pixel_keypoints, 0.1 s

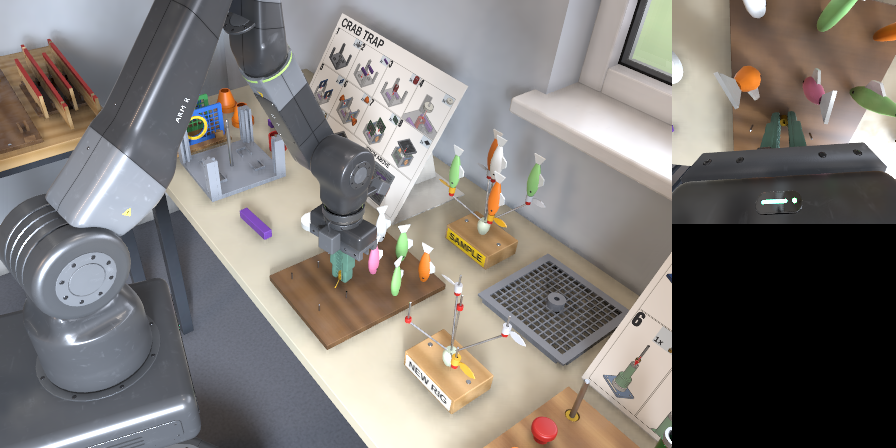R 11 84 1082, -1 78 63, 75 42 -51, 11. Base. Camera 1548, 1 -77 -64

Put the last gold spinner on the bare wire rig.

R506489500500563499511573501 B500500500
